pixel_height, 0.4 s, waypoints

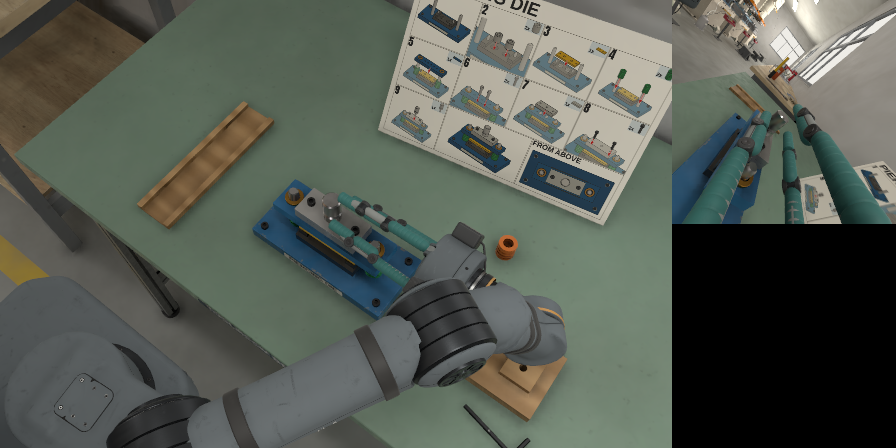R -15 808 464, -79 1 62, -1 -100 0, 41. Camera 970, -4 88 48, 100 4 0

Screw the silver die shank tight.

R346199200504475466500
